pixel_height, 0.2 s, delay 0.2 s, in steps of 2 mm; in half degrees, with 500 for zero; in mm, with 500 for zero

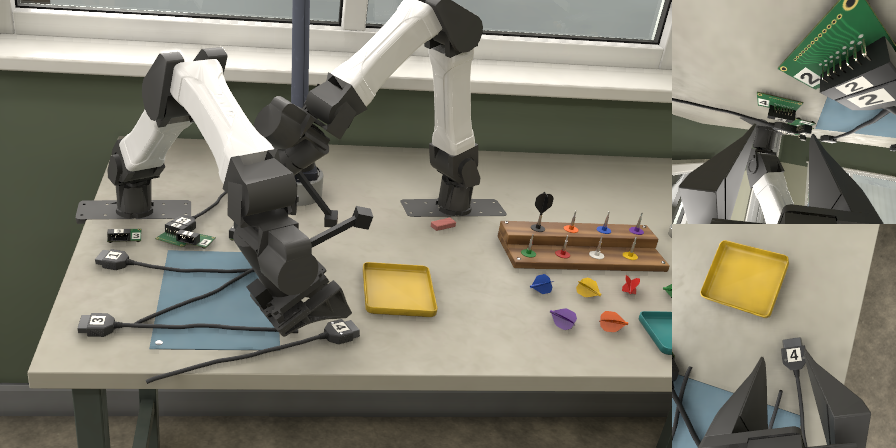R 53 645 934, 43 87 24, 50 -1 -87, 50. L -98 653 1180, -71 68 17, -23 1 -97, 69. Camera 1500, 4 49 87, 100 -8 0

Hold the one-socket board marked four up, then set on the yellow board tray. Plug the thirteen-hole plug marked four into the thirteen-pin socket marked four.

R339309423502503499500 L246215423500500500499
